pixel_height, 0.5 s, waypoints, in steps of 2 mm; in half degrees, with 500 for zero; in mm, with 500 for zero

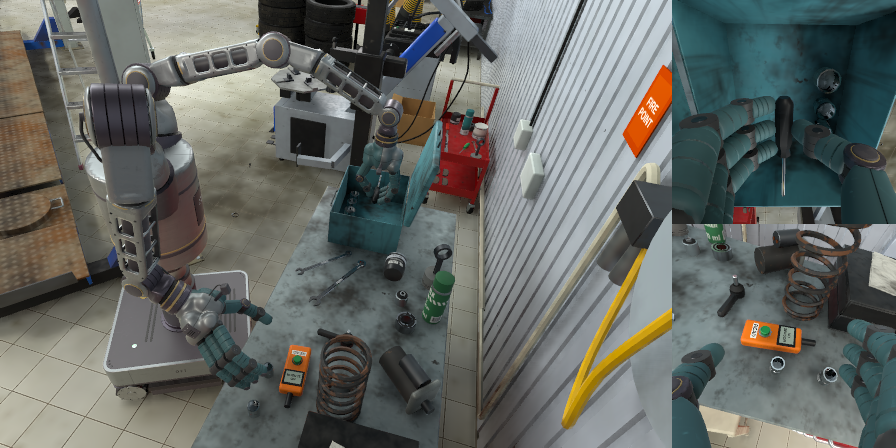R -144 997 642, 80 58 -13, -4 -16 -99, 176, tips 0 -104 232, 37 101 235, 0 101 235, -37 101 235. L 235 966 1345, -1 100 2, -98 -1 22, 20, tips 0 25 231, 37 -23 234, 0 -23 234, -37 -22 234. Camera 1961, 5 65 76, 100 -7 0

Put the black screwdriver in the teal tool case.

R256344482500500500499t500501500i500500500m500500500r500500501 L372212446500500499485t500477490i500512496m500511496r500511496
